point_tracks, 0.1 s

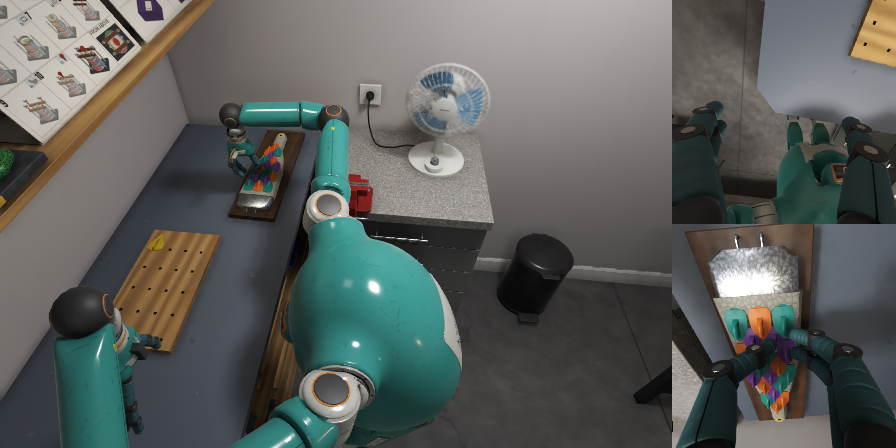R -301 -177 1398, 2 60 80, -98 -13 12, 14, tips 0 -17 145, 12 15 147, -12 15 147. L -341 280 732, 2 69 73, -2 -73 69, 126, tips 0 75 145, 12 -74 147, -12 -74 147. Base. Camera 1002, -2 -69 -73
0: (238.8, 143.8, 1.302)
1: (251.0, 171.1, 1.396)
2: (241.3, 170.0, 1.400)
3: (0.000, -0.017, 0.145)
4: (0.012, 0.015, 0.147)
5: (-0.012, 0.015, 0.147)
10: (115.2, 350.1, 0.645)
11: (154.1, 343.1, 0.782)
12: (129.3, 425.2, 0.682)
13: (0.000, 0.075, 0.145)
14: (0.012, -0.074, 0.147)
15: (-0.012, -0.074, 0.147)
base: (0.000, 0.000, 0.000)

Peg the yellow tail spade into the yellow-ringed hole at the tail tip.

0: (238.6, 134.3, 1.272)
1: (251.1, 162.8, 1.366)
2: (241.3, 161.7, 1.370)
4: (0.012, 0.014, 0.147)
10: (115.3, 350.2, 0.645)
11: (154.1, 343.2, 0.782)
12: (129.4, 425.3, 0.682)
